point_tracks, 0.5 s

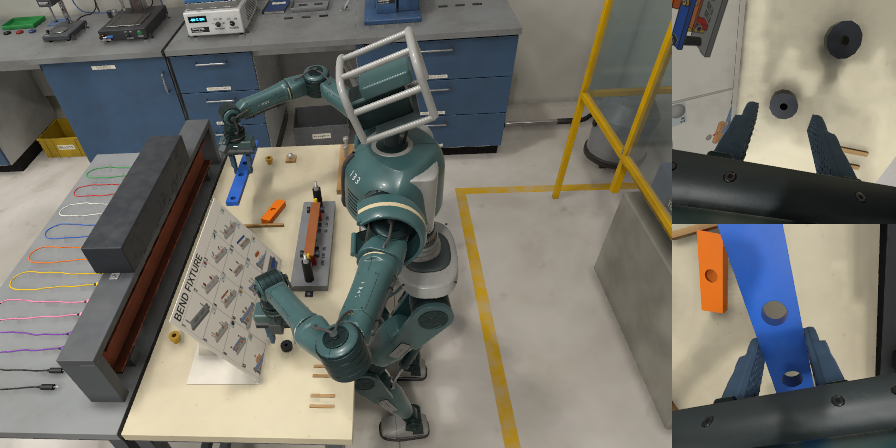R -316 -186 1667, 8 76 64, -100 3 9, 40. L -132 293 1256, 8 74 67, 99 -3 -10, 51. Base. Camera 1099, -9 -74 -67
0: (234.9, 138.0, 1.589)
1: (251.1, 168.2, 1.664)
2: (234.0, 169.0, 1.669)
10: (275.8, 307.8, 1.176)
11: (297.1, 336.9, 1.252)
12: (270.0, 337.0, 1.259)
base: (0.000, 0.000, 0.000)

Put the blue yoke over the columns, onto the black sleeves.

0: (230.2, 110.9, 1.495)
1: (241.7, 144.6, 1.571)
2: (235.3, 144.9, 1.573)
10: (276.0, 307.9, 1.176)
11: (297.2, 337.0, 1.252)
12: (270.2, 337.0, 1.259)
